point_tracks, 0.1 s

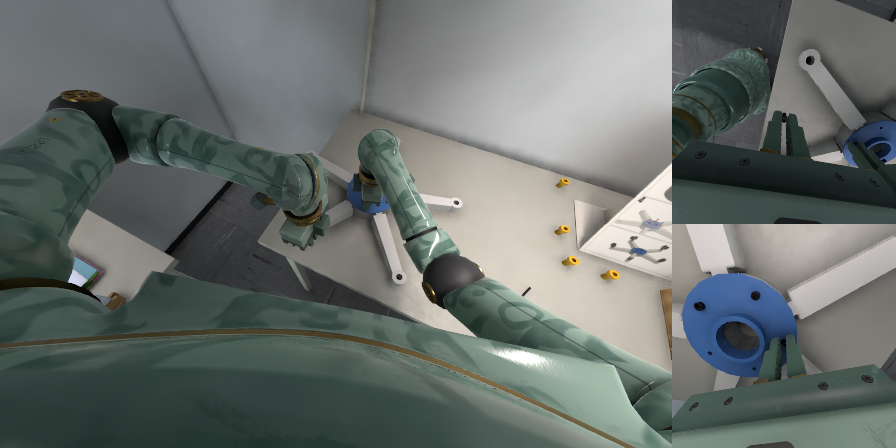R 88 -60 653, -1 46 89, -4 89 -46, 9. L -58 33 518, 0 47 89, 41 -81 42, 8. Base. Camera 617, 0 -46 -89
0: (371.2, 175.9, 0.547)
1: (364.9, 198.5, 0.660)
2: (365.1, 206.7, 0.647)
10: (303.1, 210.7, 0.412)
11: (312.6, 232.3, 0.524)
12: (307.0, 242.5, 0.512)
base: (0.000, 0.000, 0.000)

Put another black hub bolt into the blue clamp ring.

0: (370.9, 175.5, 0.545)
1: (364.9, 196.4, 0.661)
2: (364.6, 207.6, 0.643)
10: (303.1, 210.6, 0.412)
11: (311.8, 233.6, 0.523)
12: (307.8, 240.9, 0.515)
